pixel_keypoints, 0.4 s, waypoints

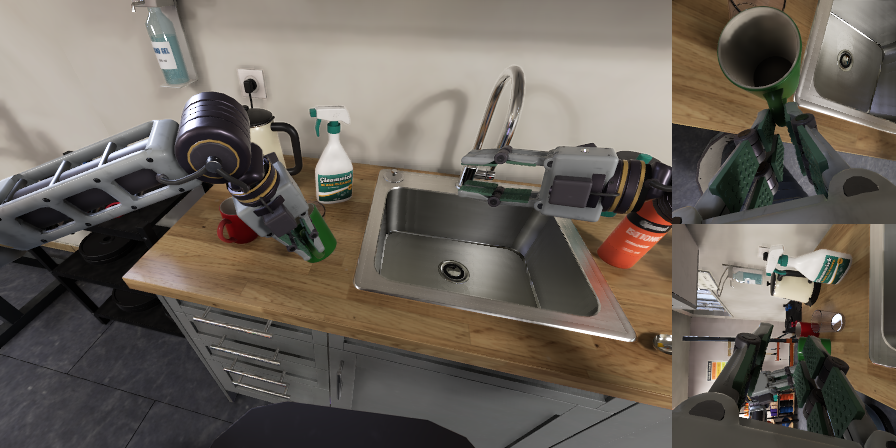R 212 -75 438, -81 -19 56, 8 90 43, 36. L -50 28 495, 35 52 78, 85 -52 -3, 14. Camera 685, 0 -75 -66

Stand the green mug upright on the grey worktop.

R739437501641396500636450500 L442491513463541533452548526
